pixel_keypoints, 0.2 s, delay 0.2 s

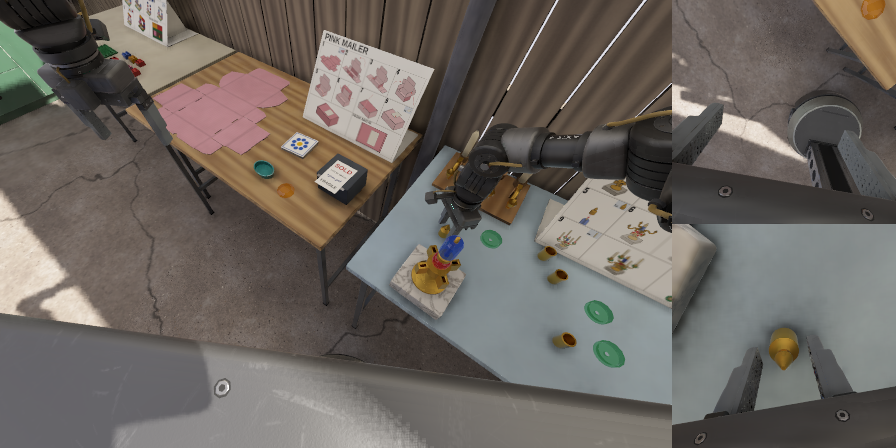R 315 11 767, 0 55 84, -19 -82 54, 44. L -366 -162 489, 0 54 84, 99 10 -7, 110. Base. Camera 686, 0 -54 -84

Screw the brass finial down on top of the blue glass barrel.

R623472524609514536605505507 L246262499 B500500500
